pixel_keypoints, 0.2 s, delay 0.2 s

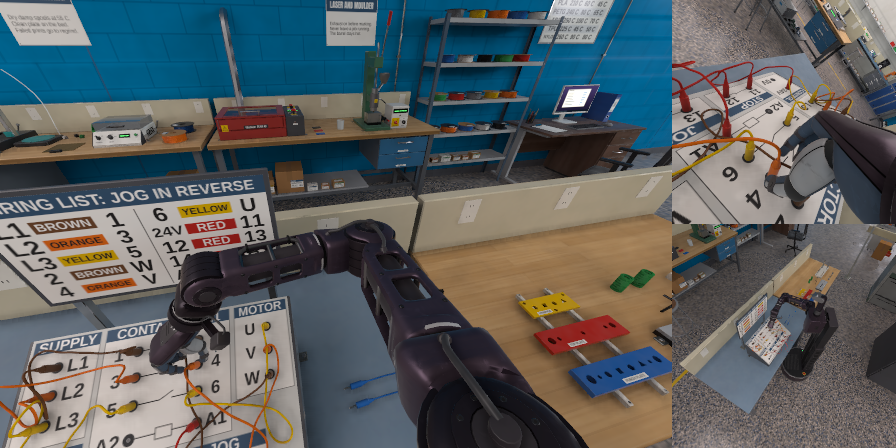R -260 250 447, 6 73 68, -89 35 -30, 15, tips 12 20 104, 13 59 106, 5 37 63, -9 33 56, -18 33 50. Base. Head -43 35. Camera 670, 0 -82 -58

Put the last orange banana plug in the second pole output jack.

R329676488370695514352708516t500500500i500500500m500500501r500500500l500500500 B500500500 E501500
